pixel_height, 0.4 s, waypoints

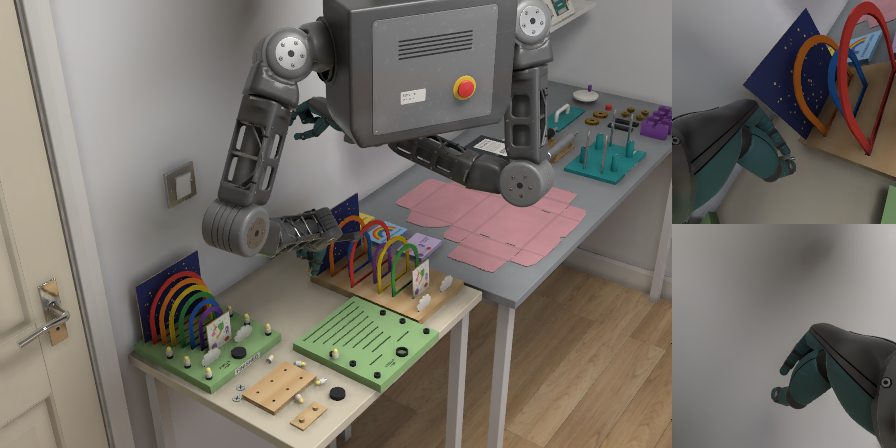R -119 841 1910, -74 61 27, -44 -75 49, 11, tips 15 29 124, 15 65 126, 6 44 74, -10 40 66. L -88 1164 1796, -9 99 8, 27 11 -96, 2, tips 15 -33 124, 16 -57 125, 6 -44 65, -10 -41 57. Base. Camera 1244, -1 50 87, 100 3 0

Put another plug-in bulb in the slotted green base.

R294127403500500500501t500500500i500500500m500500500r500500499 L337277080498542551498t500491497i501508497m500499497r500499499 B500500500
